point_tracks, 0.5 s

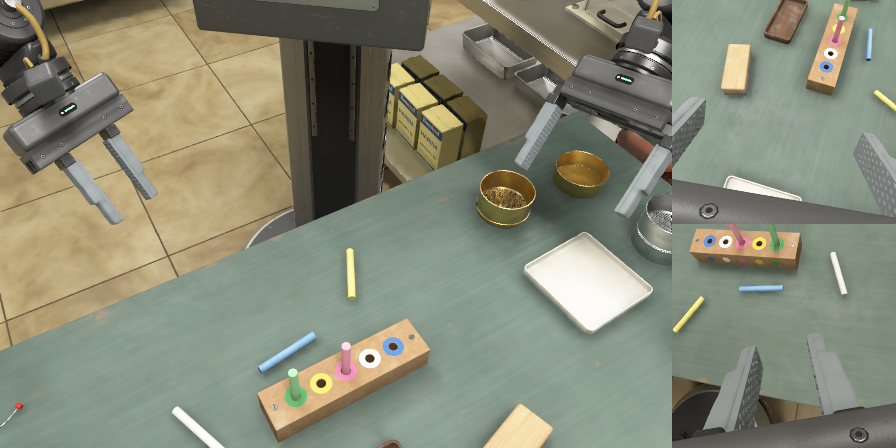R -219 -25 650, 51 80 32, -64 60 -48, 34. L 248 -46 643, -49 86 13, -63 -46 63, 110. Camera 674, -1 -66 -75
0: (52.7, 101.5, 0.612)
1: (147.8, 184.7, 0.663)
2: (106.6, 214.8, 0.637)
10: (636.8, 76.0, 0.627)
11: (521.7, 154.7, 0.684)
12: (630.7, 206.1, 0.602)

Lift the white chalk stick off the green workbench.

0: (87.7, 242.7, 0.591)
1: (174.5, 317.1, 0.655)
2: (133.6, 352.4, 0.628)
10: (637.1, 76.0, 0.627)
11: (521.9, 154.5, 0.684)
12: (630.8, 206.1, 0.602)
